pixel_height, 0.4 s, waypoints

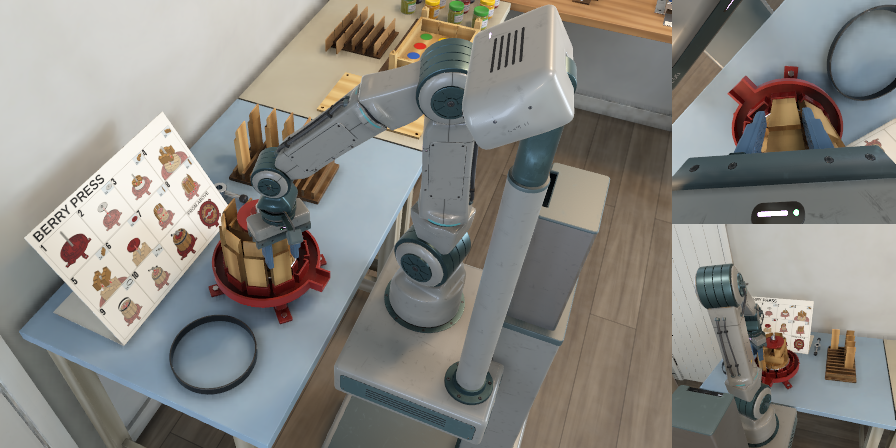R -111 979 822, -1 100 -1, -87 -1 -49, 44. Base. Camera 1146, 0 73 68, 100 0 0

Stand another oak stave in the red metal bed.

R284236238500557500500 B500500500
